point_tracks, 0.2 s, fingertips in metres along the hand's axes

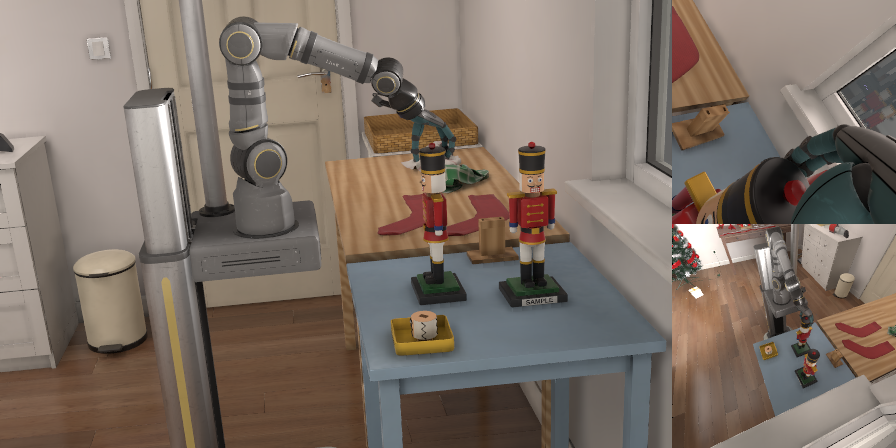R 213 -156 1923, 6 95 31, 92 -18 35, 61, tips 12 2 104, 18 76 106, 3 76 105. Base. Camera 822, -8 -94 -32
0: (428.8, 100.2, 1.885)
1: (414.1, 156.1, 1.909)
2: (446.2, 150.7, 1.937)
3 thumb: (0.012, 0.002, 0.104)
4 index: (0.018, 0.076, 0.106)
5 middle: (0.003, 0.076, 0.105)
base: (0.000, 0.000, 0.000)

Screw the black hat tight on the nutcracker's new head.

0: (428.5, 99.8, 1.885)
1: (420.5, 157.2, 1.893)
2: (440.1, 148.8, 1.952)
3 thumb: (0.012, 0.002, 0.105)
